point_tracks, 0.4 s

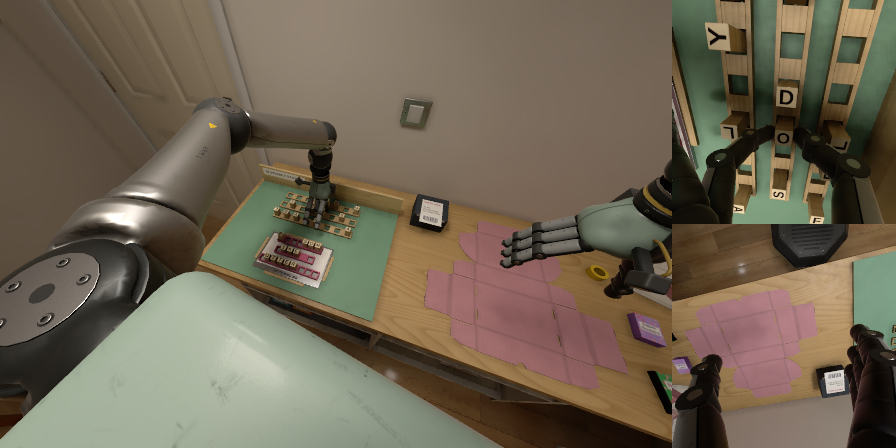R 367 74 366, 0 61 80, -88 -37 28, 126, tips 0 -75 145, 23 74 147, 0 74 147, -23 74 147. L -56 -57 873, -3 66 75, 34 -70 63, 15, tips 0 18 145, 23 -103 129, 0 -16 147, -23 -102 129. Base. Head 28 53. Camera 713, 0 -60 -80
0: (638.1, 224.3, 0.271)
1: (614.5, 288.8, 0.346)
2: (509.8, 250.2, 0.387)
3: (0.000, -0.075, 0.145)
4: (0.023, 0.074, 0.147)
5: (0.000, 0.074, 0.147)
6: (-0.023, 0.074, 0.147)
10: (320.1, 183.9, 0.784)
11: (322.3, 205.4, 0.885)
12: (318.9, 211.3, 0.862)
13: (0.000, 0.018, 0.145)
14: (0.023, -0.103, 0.129)
15: (0.000, -0.016, 0.147)
16: (-0.023, -0.102, 0.129)
base: (0.000, 0.000, 0.000)
head: (0.488, 0.919)

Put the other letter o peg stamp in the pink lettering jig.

0: (638.4, 224.4, 0.271)
1: (614.6, 289.0, 0.345)
2: (509.9, 250.3, 0.387)
10: (320.2, 183.3, 0.780)
11: (321.7, 206.1, 0.876)
12: (319.7, 209.6, 0.863)
13: (0.000, 0.009, 0.141)
14: (0.023, -0.096, 0.135)
15: (0.000, -0.001, 0.141)
16: (-0.023, -0.096, 0.135)
